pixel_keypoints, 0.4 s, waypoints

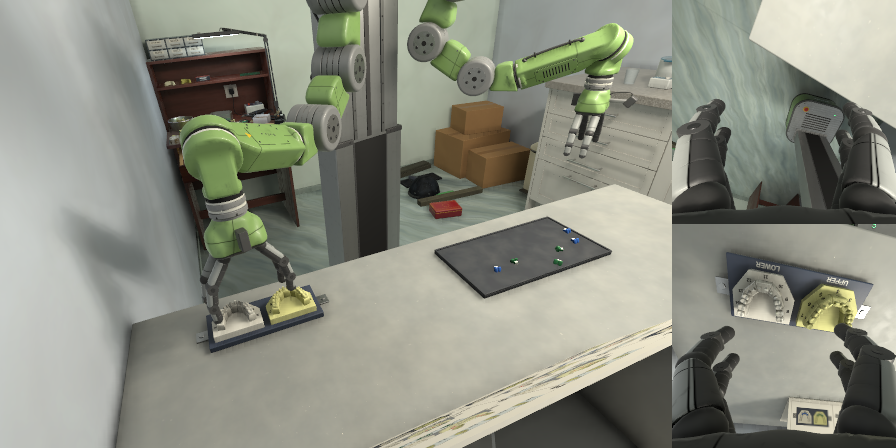R -144 120 636, 14 91 39, 84 -32 44, 112, tips 18 -63 147, 18 64 147, -18 65 147, -18 -65 147. L 687 -223 1038, 8 86 51, -66 42 -62, 126, tips 18 74 147, 18 -74 147, -18 -74 147, -18 74 147. Base. Camera 504, -7 -86 -50

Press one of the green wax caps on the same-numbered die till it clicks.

R440488505425601516480564502t500509500i500483500m500483500r500516500 L755314500736392500749369500 B500500500
